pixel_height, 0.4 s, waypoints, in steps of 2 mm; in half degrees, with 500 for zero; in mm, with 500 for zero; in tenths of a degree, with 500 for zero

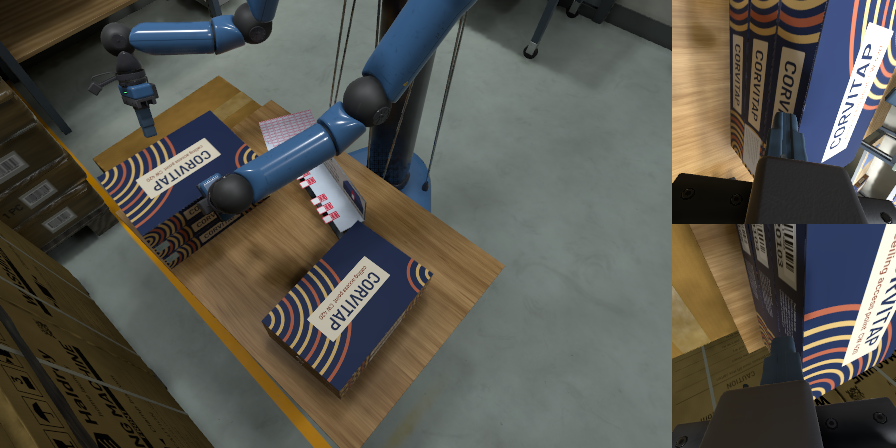R -497 835 766, 9 87 -49, 70 -40 -59, 0. L -305 839 554, -46 77 45, -50 -64 59, 0. Base. Camera 1694, -1 86 50, 100 1 0

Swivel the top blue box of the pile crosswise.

R156142416500500500500 L208200414500500500500 B500500500
